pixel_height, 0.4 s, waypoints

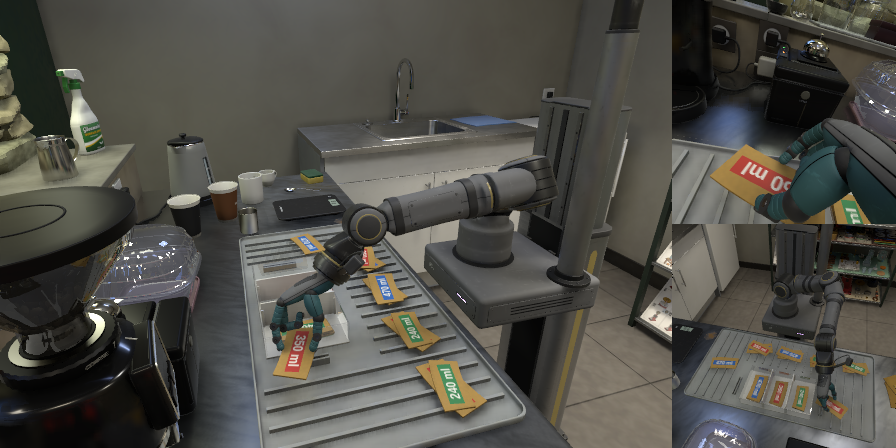R -75 432 522, -3 88 -48, -99 3 11, 25, tips 13 14 105, 12 66 105, 5 37 56. Base. Camera 509, -1 40 92, 100 3 0

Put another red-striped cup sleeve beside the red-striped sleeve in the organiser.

R295305088504562499485t500509499i501491499m500501497 B500500500
